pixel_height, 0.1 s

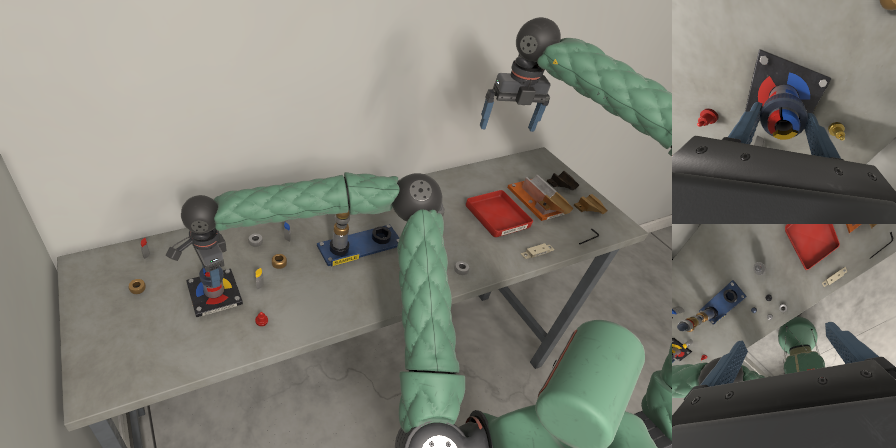R 457 621 1036, 0 100 0, 100 0 3, 110. L -258 996 845, 1 100 0, -50 0 87, 59. Base. Camera 1078, 5 69 73, 100 -7 0

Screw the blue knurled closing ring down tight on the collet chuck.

R507123457 L210273082501557501490 B500500500
